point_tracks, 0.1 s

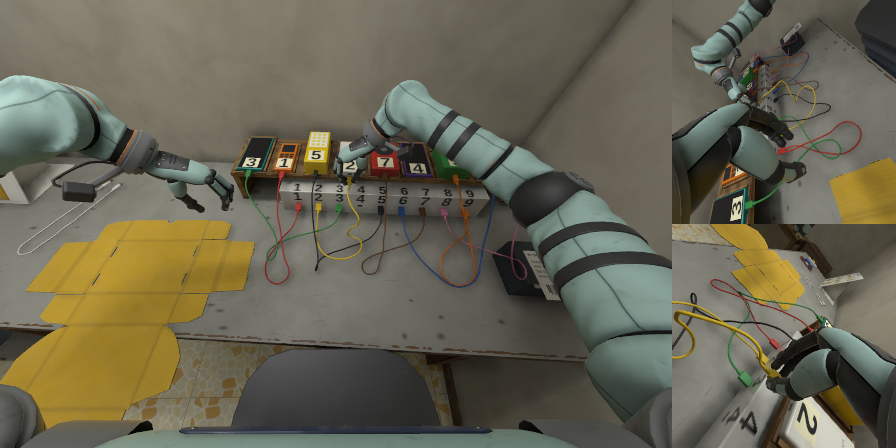R 34 -112 565, -1 59 81, -100 1 -1, 8, tips 12 29 104, 20 50 105, 5 50 105. L -232 -35 419, 0 59 81, -97 21 -15, 30, tips 12 -18 104, 20 -60 105, 5 -61 105. Base. Head 0 48. Camera 536, 0 -59 -81
0: (351.6, 135.7, 0.468)
1: (354.0, 178.7, 0.565)
2: (342.9, 178.7, 0.565)
3: (0.012, 0.029, 0.104)
4: (0.020, 0.050, 0.105)
5: (0.005, 0.050, 0.105)
10: (173.4, 149.8, 0.321)
11: (197.0, 207.2, 0.415)
12: (225.0, 201.8, 0.422)
13: (0.012, -0.018, 0.104)
14: (0.020, -0.060, 0.105)
15: (0.005, -0.061, 0.105)
base: (0.000, 0.000, 0.000)
head: (-0.001, 0.839)

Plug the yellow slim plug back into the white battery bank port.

0: (352.3, 136.1, 0.486)
1: (353.0, 177.6, 0.583)
2: (345.3, 177.7, 0.583)
3: (0.013, 0.044, 0.099)
4: (0.019, 0.043, 0.103)
5: (0.005, 0.042, 0.102)
10: (173.2, 149.8, 0.321)
11: (196.8, 207.3, 0.415)
12: (225.0, 201.9, 0.422)
13: (0.013, -0.018, 0.104)
base: (0.000, 0.000, 0.001)
